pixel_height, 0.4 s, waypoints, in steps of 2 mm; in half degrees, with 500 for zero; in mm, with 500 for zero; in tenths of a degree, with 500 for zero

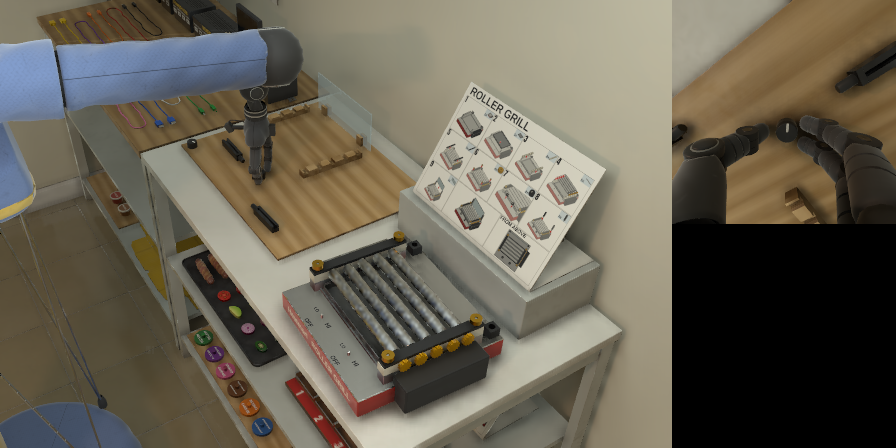R -210 1248 1767, 0 100 0, 10 0 100, 38, tips 0 -31 177, 15 30 178, -15 30 178. Base. Camera 2160, 0 63 78, 100 0 0

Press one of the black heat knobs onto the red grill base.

R259170456500500500479t500513500i500489500m500489500 B500500500
